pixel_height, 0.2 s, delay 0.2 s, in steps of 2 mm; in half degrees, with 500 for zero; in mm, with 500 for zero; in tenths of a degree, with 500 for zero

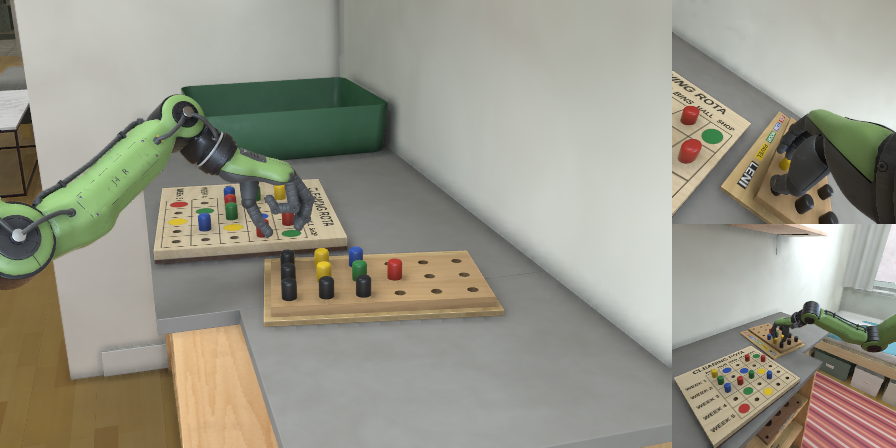R -87 413 1108, 22 97 4, 96 -23 17, 31, tips 15 24 124, 24 70 125, 6 70 125, -10 40 66. Base. Camera 1299, 0 35 94, 100 1 0

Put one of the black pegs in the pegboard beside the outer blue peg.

R284236438500507500501t500500500i500500500m500500500r500500499 B500500500
